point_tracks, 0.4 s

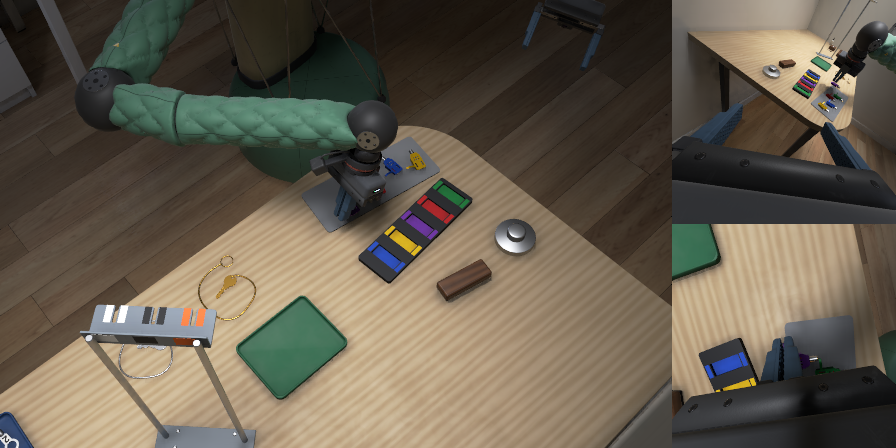R 12 -23 1394, -23 68 69, -61 -66 44, 3. L 436 -339 1462, -39 91 -12, -92 -38 11, 110. Camera 1963, -4 -54 -84
0: (357.6, 164.0, 1.311)
1: (345.2, 214.9, 1.389)
2: (337.6, 206.9, 1.399)
10: (575.8, -1.1, 1.476)
11: (523.5, 40.5, 1.469)
12: (585.9, 63.6, 1.455)

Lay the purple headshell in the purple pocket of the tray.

0: (407.2, 169.9, 1.293)
1: (392.2, 221.6, 1.370)
2: (384.5, 215.2, 1.378)
10: (575.9, -0.3, 1.476)
11: (523.6, 41.2, 1.469)
12: (586.0, 64.3, 1.455)
